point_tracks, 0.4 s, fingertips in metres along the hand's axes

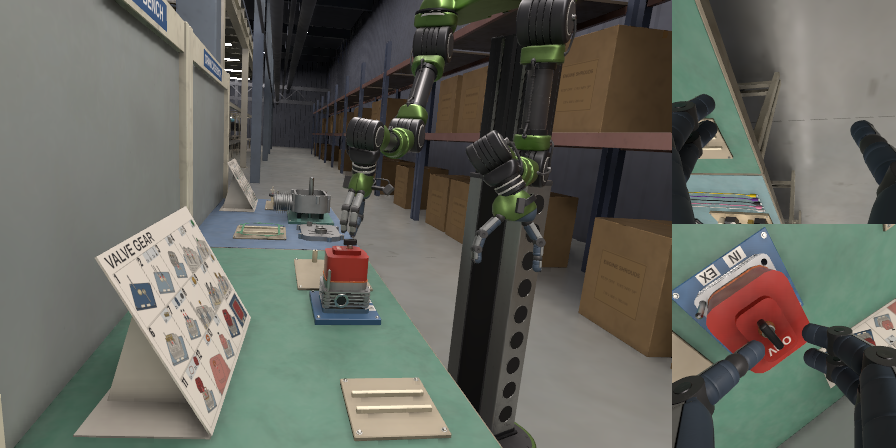R 38 13 1101, -23 96 -14, -25 -20 -95, 31, tips 0 -24 145, 12 23 146, -12 23 147. L 366 78 948, -15 99 0, 99 15 -7, 111, tips 0 65 146, 12 -63 147, -12 -63 147. Base. Camera 437, 6 -98 -19
0: (360.8, 182.3, 1.118)
1: (352.4, 230.0, 1.125)
2: (348.0, 226.2, 1.077)
3 thumb: (0.000, -0.024, 0.145)
4 index: (0.012, 0.023, 0.146)
5 middle: (-0.012, 0.023, 0.147)
10: (513.9, 204.0, 0.948)
11: (536.6, 264.0, 0.944)
12: (474.7, 254.6, 0.953)
13 thumb: (0.000, 0.065, 0.146)
14 index: (0.012, -0.063, 0.147)
15 middle: (-0.012, -0.063, 0.147)
base: (0.000, 0.000, 0.000)

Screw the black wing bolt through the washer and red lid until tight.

0: (366.9, 160.8, 1.134)
1: (353.9, 205.5, 1.112)
2: (351.0, 195.6, 1.067)
3 thumb: (0.000, -0.025, 0.145)
5 middle: (-0.012, 0.024, 0.147)
10: (513.9, 203.9, 0.949)
11: (536.6, 263.9, 0.944)
12: (474.8, 254.5, 0.953)
15 middle: (-0.012, -0.064, 0.147)
